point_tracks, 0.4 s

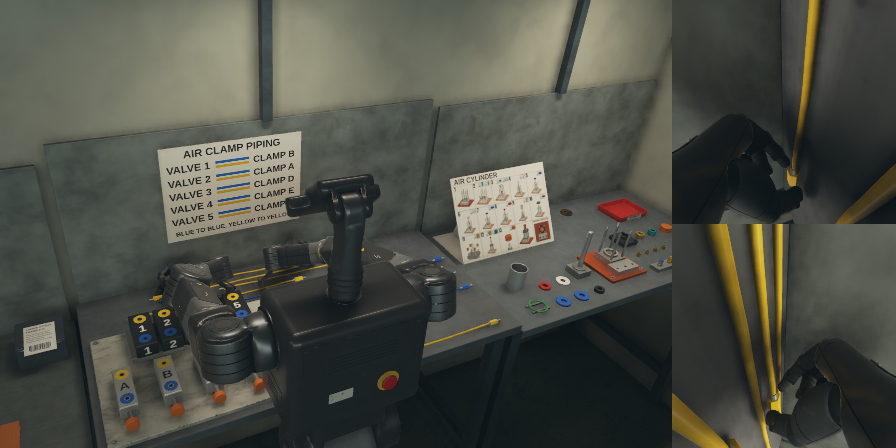R -91 123 1905, 72 33 61, -42 -50 76, 12, tips 15 27 125, 15 65 125, 6 44 74, -10 40 66, -21 39 60. L -519 211 1714, -76 65 -4, 45 49 -75, 13, tips 15 -27 125, 15 -66 126, 6 -43 75, -10 -40 66, -22 -39 59. Base. Camera 1110, 5 -85 -52
0: (279.0, 249.2, 1.831)
1: (309.1, 262.9, 1.892)
2: (305.4, 257.5, 1.917)
3: (0.015, 0.027, 0.125)
4: (0.015, 0.065, 0.125)
5: (0.006, 0.044, 0.074)
6: (-0.010, 0.040, 0.066)
7: (-0.021, 0.039, 0.060)
10: (191.3, 267.9, 1.718)
11: (161.3, 297.4, 1.701)
12: (158.8, 291.0, 1.726)
13: (0.015, -0.027, 0.125)
14: (0.015, -0.066, 0.126)
15: (0.006, -0.043, 0.075)
16: (-0.010, -0.040, 0.066)
17: (-0.022, -0.039, 0.059)
base: (0.000, 0.000, 0.000)

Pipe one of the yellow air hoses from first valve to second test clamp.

0: (279.1, 252.6, 1.835)
1: (309.1, 266.0, 1.897)
2: (305.3, 260.6, 1.921)
3: (0.016, 0.027, 0.124)
4: (0.016, 0.065, 0.125)
5: (0.006, 0.043, 0.074)
6: (-0.010, 0.040, 0.067)
7: (-0.022, 0.039, 0.060)
10: (191.6, 271.2, 1.723)
11: (161.7, 300.6, 1.707)
12: (159.3, 294.1, 1.731)
14: (0.016, -0.066, 0.126)
